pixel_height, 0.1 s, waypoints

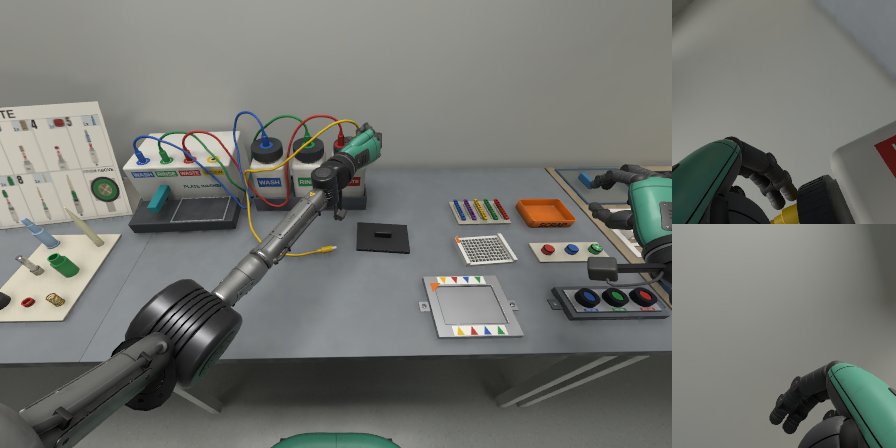R 450 312 358, 18 57 80, 12 -82 56, 22, tips 15 28 124, 24 65 125, 7 65 125, -10 40 66, -21 39 60. L 55 360 632, -15 7 99, -98 15 -16, 22, tips 15 -28 125, 23 -65 125, 7 -66 125, -10 -40 66, -21 -39 59. Base. Head 0 43. Camera 567, 0 73 68, 100 0 0

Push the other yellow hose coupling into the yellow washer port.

R599195256500500499501t500500500i500501500m500501500r500501500l500500500 L358145218495494493499t500500500i500500500m500500500r500500500l500500500 B500500500 E500498
